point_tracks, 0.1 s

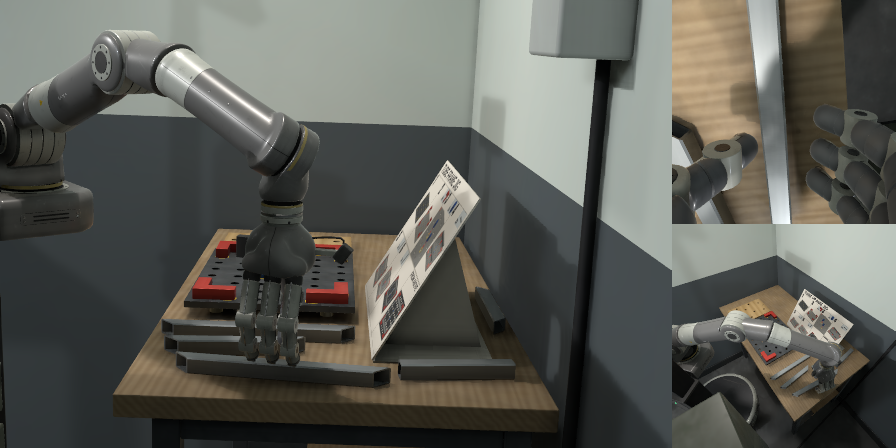R -82 169 1306, -3 98 21, -23 19 -95, 43, tips 0 -34 175, 30 32 178, 0 33 178, -30 32 178. Base. Camera 483, 4 -98 -21
0: (279.7, 259.3, 1.281)
1: (284.2, 333.0, 1.336)
2: (271.5, 346.9, 1.275)
3: (0.000, -0.034, 0.175)
4: (0.030, 0.032, 0.178)
5: (0.000, 0.033, 0.178)
6: (-0.030, 0.032, 0.178)
base: (0.000, 0.000, 0.000)

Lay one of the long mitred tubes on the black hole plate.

0: (280.9, 263.8, 1.290)
1: (283.4, 336.8, 1.346)
2: (274.2, 350.9, 1.284)
4: (0.030, 0.033, 0.178)
